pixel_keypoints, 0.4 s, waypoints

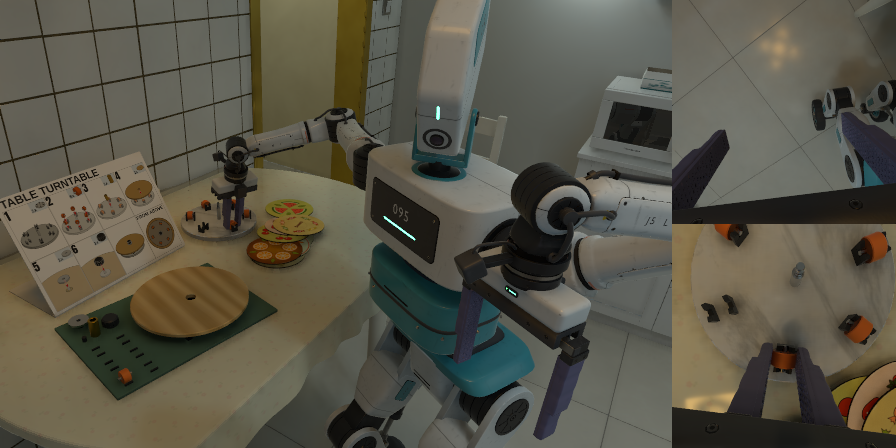R -321 -4 1642, -17 79 59, 77 -26 58, 27. L 205 203 661, -5 88 47, -50 -43 75, 128. Base. Camera 820, 5 -88 -47

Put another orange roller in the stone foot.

R398450501387502498405494504 L683625500 B500500500
